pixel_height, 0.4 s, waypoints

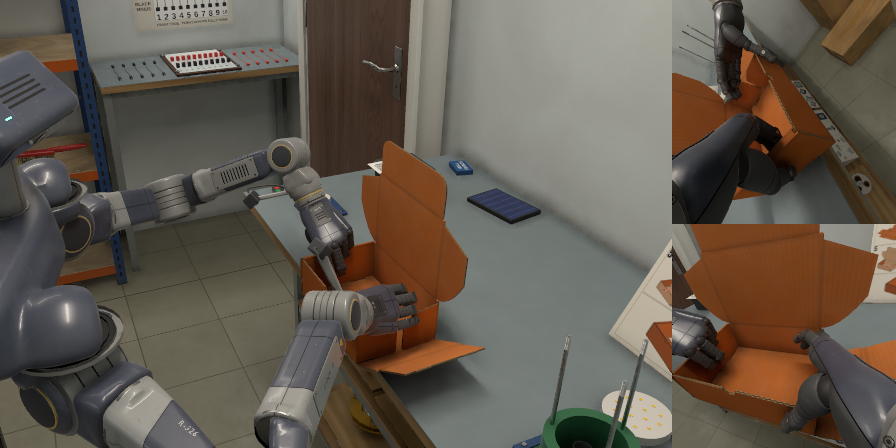R 36 657 923, -26 71 66, 91 -5 42, 96, tips -10 9 122, 21 130 107, 4 130 108, -13 130 105, -32 124 84. L -9 685 1103, 23 96 15, -42 -5 91, 5, tips 15 -36 124, 23 -55 124, 6 -55 123, -11 -43 54, -22 -42 51. Base. Camera 727, 0 47 88, 100 0 0

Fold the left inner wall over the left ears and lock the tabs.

R359311068500501501500t499504500i500500500m500500500r496501500l502497503 L330280013502500503495t501487496i500503499m500503499r501500502l501500500 B500500500
